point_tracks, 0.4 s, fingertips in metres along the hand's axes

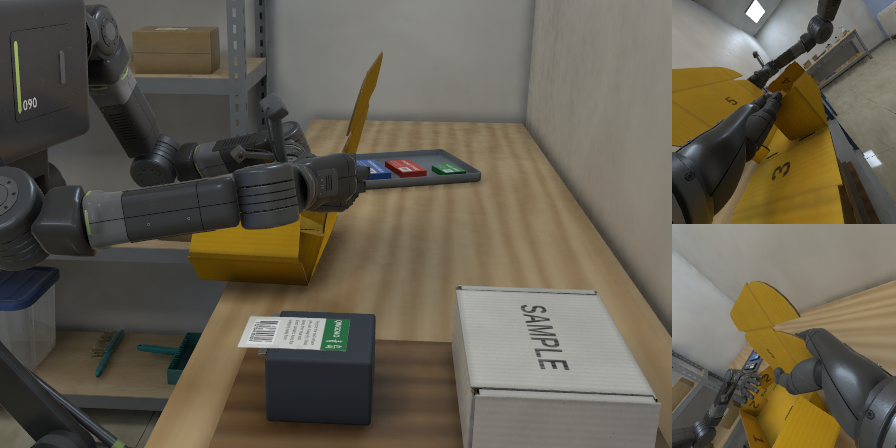R -31 -82 1164, -27 -14 95, 96 -8 26, 46, tips 19 42 121, 21 103 125, 4 102 125, -13 103 121, -28 101 104. L -98 -10 1493, 5 95 -32, 0 32 95, 28, tips 52 -105 74, 27 -144 97, 4 -153 102, -18 -145 97, -42 -120 88. Base. Camera 1302, 1 -95 -32
0: (335.3, 171.2, 1.049)
1: (290.0, 166.0, 1.155)
2: (335.1, 163.2, 1.172)
3 thumb: (0.019, 0.042, 0.121)
4 index: (0.021, 0.103, 0.125)
5 middle: (0.004, 0.102, 0.125)
6 ring: (-0.013, 0.103, 0.121)
7 little: (-0.028, 0.101, 0.104)
10: (279.1, 156.6, 1.531)
11: (281.4, 222.0, 1.516)
12: (279.9, 213.2, 1.470)
13 thumb: (0.052, -0.105, 0.074)
14 index: (0.027, -0.144, 0.097)
15 middle: (0.004, -0.153, 0.102)
16 ring: (-0.018, -0.145, 0.097)
17 little: (-0.042, -0.120, 0.088)
base: (0.000, 0.000, 0.000)

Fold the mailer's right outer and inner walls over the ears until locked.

0: (314.2, 170.3, 1.053)
1: (271.5, 165.1, 1.159)
2: (315.5, 162.4, 1.176)
4 index: (0.021, 0.100, 0.126)
6 ring: (-0.013, 0.102, 0.121)
7 little: (-0.028, 0.102, 0.104)
10: (282.0, 158.9, 1.531)
11: (284.1, 224.4, 1.516)
12: (282.7, 215.8, 1.470)
13 thumb: (0.051, -0.105, 0.076)
14 index: (0.027, -0.143, 0.097)
15 middle: (0.005, -0.153, 0.102)
17 little: (-0.040, -0.120, 0.088)
